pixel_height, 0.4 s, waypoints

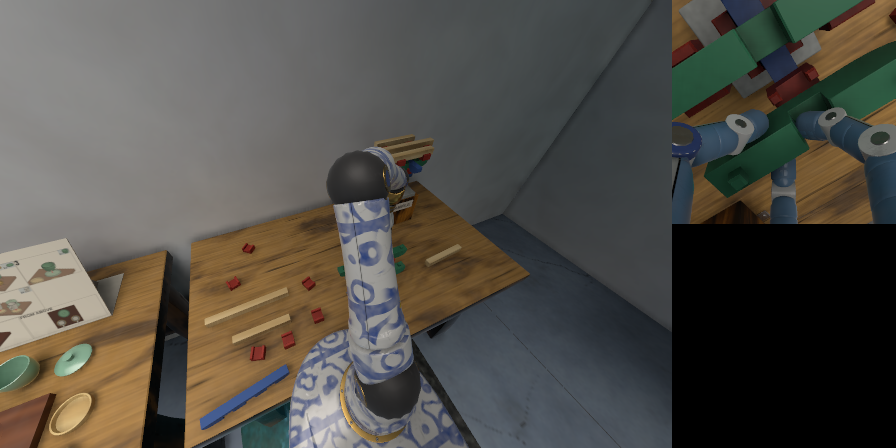R 126 603 520, -17 98 -7, -79 -9 60, 23, tips 0 -21 146, 15 9 146, -18 10 146. Base. Head -24 45. Camera 802, 0 70 71, 100 0 0

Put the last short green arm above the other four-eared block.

R370242191500500500486t500509496i494496497m509492495
